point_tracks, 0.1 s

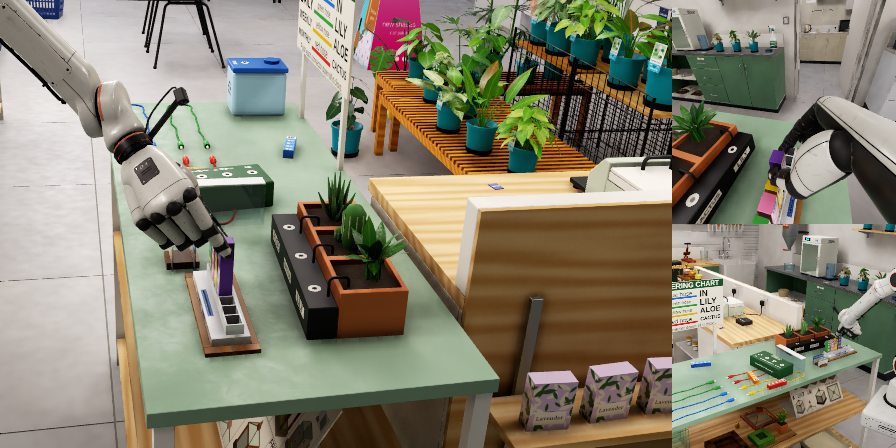R -187 31 1451, 55 72 42, 25 34 -91, 13, tips 23 43 176, 22 90 178, 9 64 89, -14 61 80, -31 59 72. Base. Camera 773, 7 -91 -41
0: (173.6, 187.1, 1.400)
1: (218.4, 238.3, 1.465)
2: (221.0, 245.5, 1.436)
3: (0.023, 0.043, 0.176)
4: (0.022, 0.090, 0.178)
5: (0.009, 0.064, 0.089)
6: (-0.014, 0.061, 0.080)
7: (-0.031, 0.059, 0.072)
base: (0.000, 0.000, 0.000)

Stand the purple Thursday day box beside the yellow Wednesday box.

0: (173.5, 187.0, 1.400)
1: (218.0, 237.1, 1.470)
2: (221.4, 246.6, 1.431)
3: (0.022, 0.035, 0.176)
4: (0.021, 0.098, 0.178)
5: (0.009, 0.063, 0.095)
6: (-0.014, 0.059, 0.084)
7: (-0.031, 0.057, 0.076)
